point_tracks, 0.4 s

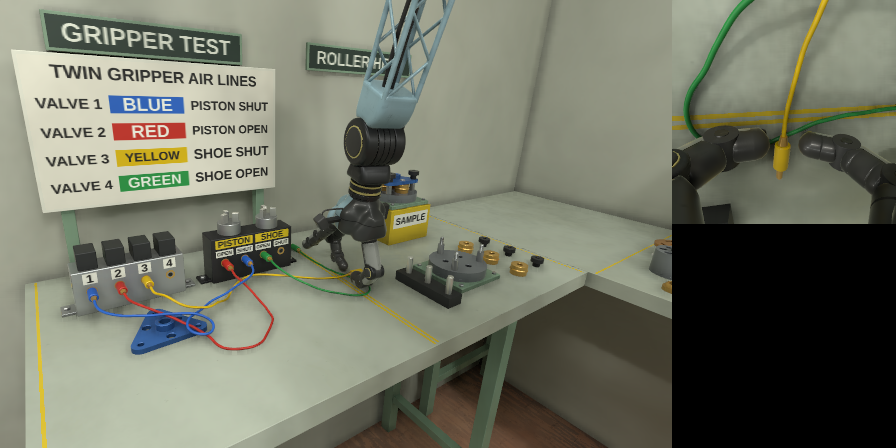R 26 103 819, -14 88 45, -54 -45 71, 23, tips 0 -24 157, 30 122 159, 0 22 160, -30 124 157. Camera 369, 5 -94 -33
0: (357.8, 221.3, 0.765)
1: (354.0, 279.2, 0.804)
2: (342.0, 267.7, 0.835)
3: (0.000, -0.024, 0.157)
4: (0.030, 0.122, 0.159)
5: (0.000, 0.022, 0.160)
6: (-0.030, 0.124, 0.157)

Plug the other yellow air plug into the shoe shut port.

0: (358.3, 220.8, 0.767)
1: (352.5, 276.8, 0.810)
2: (344.2, 268.8, 0.831)
3: (0.000, -0.019, 0.158)
4: (0.030, 0.125, 0.157)
5: (0.000, 0.014, 0.160)
6: (-0.030, 0.125, 0.157)
